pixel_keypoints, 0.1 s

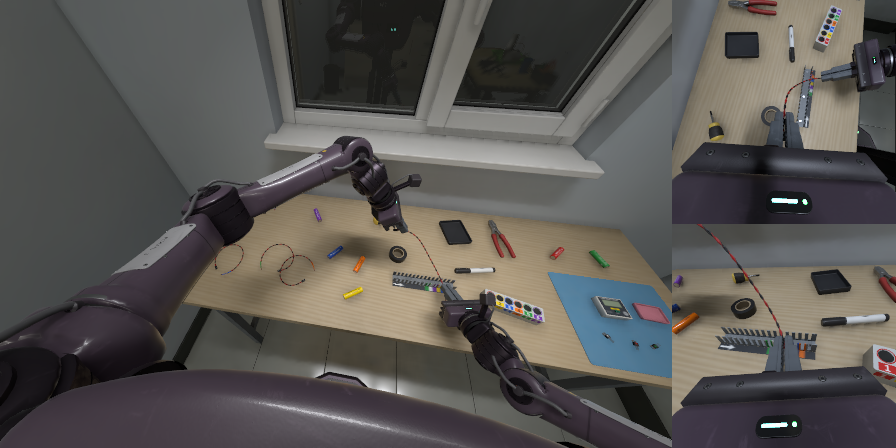R 334 196 676, -4 -39 92, 100 -3 3, 3. L 194 10 648, 56 56 61, -7 77 -63, 3. Camera 710, 0 -63 -77

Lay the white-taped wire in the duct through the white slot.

R617638530596592525607594521 L546466520563508518561496526
